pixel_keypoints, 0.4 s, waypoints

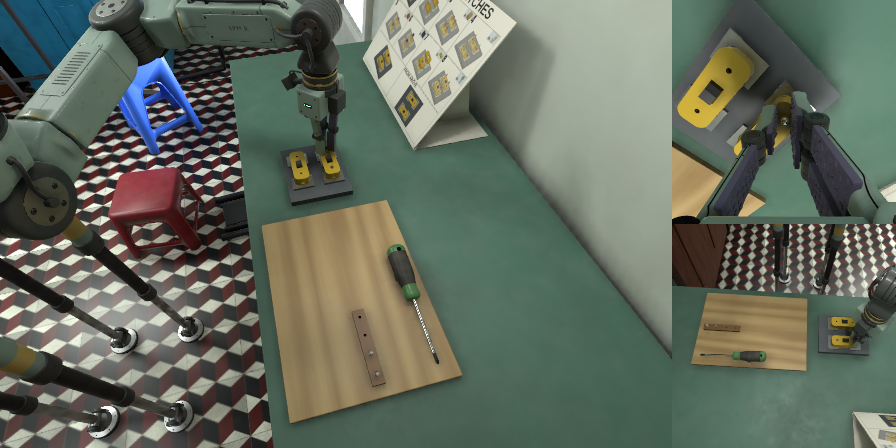R -27 -173 739, 2 60 80, 54 -68 49, 12. Camera 552, -2 -59 -81

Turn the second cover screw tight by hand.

R485305500484382506491376494
